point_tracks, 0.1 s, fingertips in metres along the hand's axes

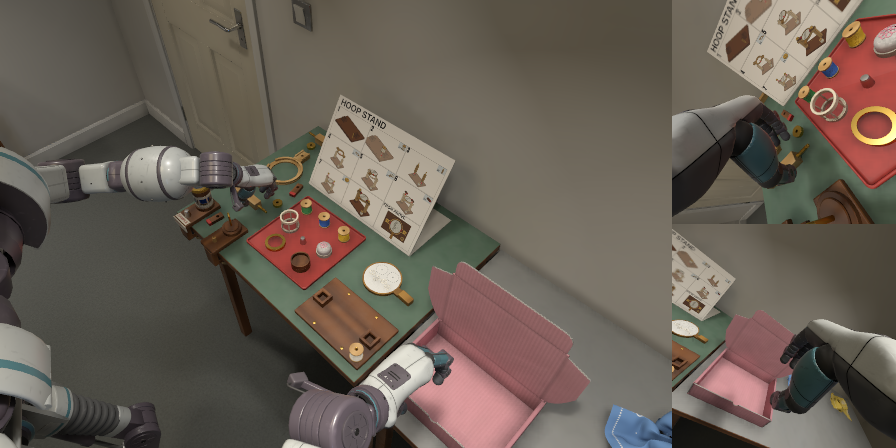R 133 277 872, 33 50 80, 69 -71 16, 56, tips 21 20 153, 30 96 155, 6 96 154. L -236 -81 1528, -19 42 89, -78 48 -39, 46, tips 21 -25 153, 34 -91 155, 9 -91 154. Base. Camera 1164, -3 -66 -75
0: (397.5, 367.7, 0.777)
1: (399.3, 405.0, 0.866)
2: (429.3, 370.8, 0.878)
3 thumb: (0.021, 0.020, 0.153)
4 index: (0.030, 0.096, 0.155)
5 middle: (0.006, 0.096, 0.154)
10: (257.0, 175.3, 1.421)
11: (245.2, 200.8, 1.515)
12: (263.9, 190.4, 1.541)
13 thumb: (0.021, -0.025, 0.153)
14 index: (0.034, -0.091, 0.155)
15 middle: (0.009, -0.091, 0.154)
base: (0.000, 0.000, 0.000)

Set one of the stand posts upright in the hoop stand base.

0: (397.7, 367.6, 0.777)
1: (399.6, 404.9, 0.866)
2: (429.5, 370.9, 0.878)
3 thumb: (0.022, 0.020, 0.153)
10: (254.3, 171.1, 1.449)
11: (240.6, 195.5, 1.541)
12: (258.3, 184.8, 1.570)
